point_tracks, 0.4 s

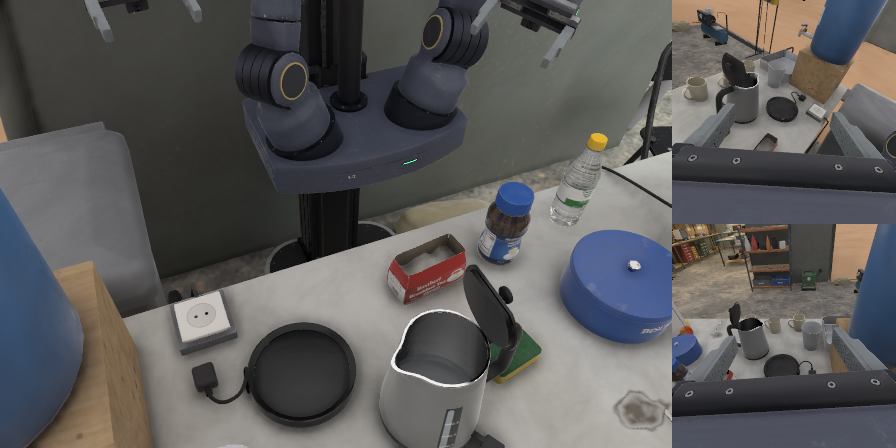R -248 -274 723, 47 79 -40, -87 35 -35, 110. L 270 -280 825, -58 76 -29, -81 -52 27, 110. Camera 839, 1 -68 -73
0: (122.8, -33.8, 0.771)
1: (197.3, 9.4, 0.745)
2: (101.5, 30.1, 0.700)
10: (547.5, -9.3, 0.860)
11: (473.8, 22.8, 0.843)
12: (550.1, 58.9, 0.808)

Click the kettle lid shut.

0: (122.9, -33.8, 0.770)
1: (197.4, 9.5, 0.745)
2: (101.6, 30.3, 0.700)
10: (575.5, -9.2, 0.792)
11: (507.9, 33.2, 0.759)
12: (605.4, 51.3, 0.716)
